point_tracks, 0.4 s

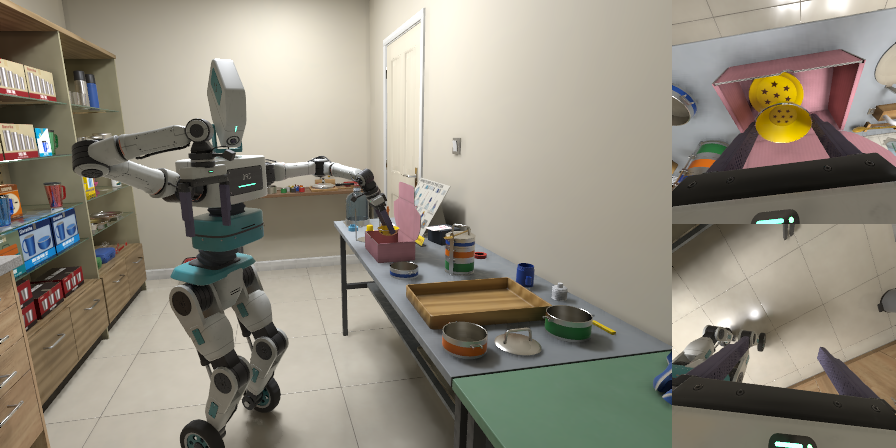R -350 7 1138, 3 98 22, -45 21 -87, 128. L 237 20 1850, 43 86 27, -16 -22 96, 96. Base. Camera 558, -3 -98 -22
0: (204.1, 182.2, 1.112)
1: (226.6, 220.1, 1.203)
2: (188.1, 231.6, 1.074)
10: (377.0, 204.2, 1.818)
11: (384.3, 224.6, 1.906)
12: (391.7, 230.5, 1.794)
base: (0.000, 0.000, 0.000)

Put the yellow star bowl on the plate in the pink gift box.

0: (204.3, 182.2, 1.112)
1: (226.8, 220.1, 1.203)
2: (188.3, 231.6, 1.074)
10: (378.5, 219.8, 1.835)
11: (386.2, 239.6, 1.918)
12: (393.0, 245.7, 1.816)
